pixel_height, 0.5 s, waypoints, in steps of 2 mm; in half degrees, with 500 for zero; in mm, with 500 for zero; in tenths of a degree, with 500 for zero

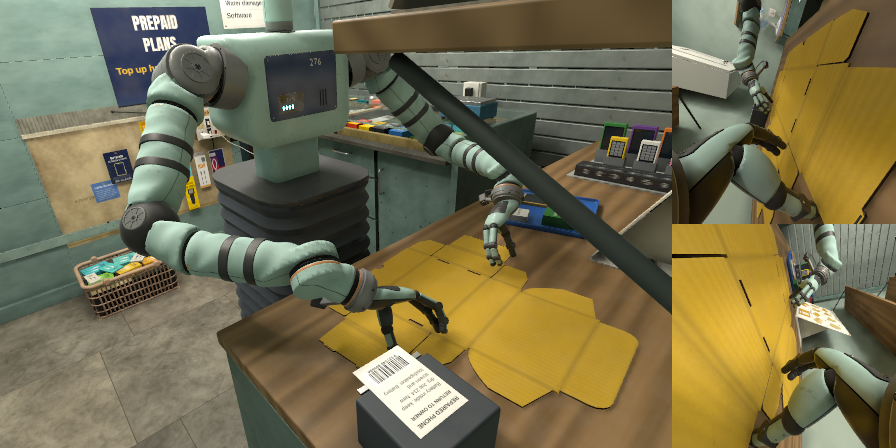R 103 433 477, 43 82 -38, 83 -19 52, 72, tips 12 -5 104, 18 80 105, 4 80 105. L 321 431 712, 18 88 -44, 72 19 67, 71, tips 13 3 104, 18 -80 105, 4 -81 105. Base. Camera 1311, -3 43 90, 100 6 0

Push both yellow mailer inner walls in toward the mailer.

R378317439520483516497t509503500i500500500m500500500 L477247440511513508499t503499500i500500500m500499500 B500500500
